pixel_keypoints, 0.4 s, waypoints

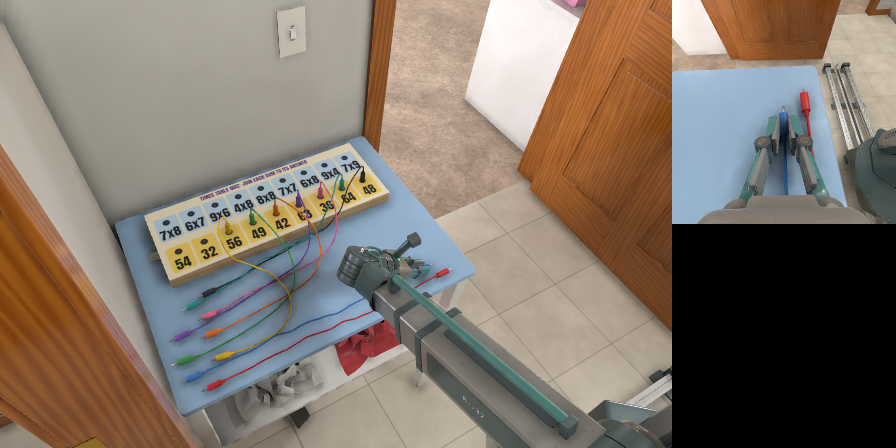R 204 105 1222, 71 7 70, 48 69 -54, 11. Base. Camera 1030, 2 -63 -78

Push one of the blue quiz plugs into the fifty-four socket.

R548534453574537460579547465 B500500500
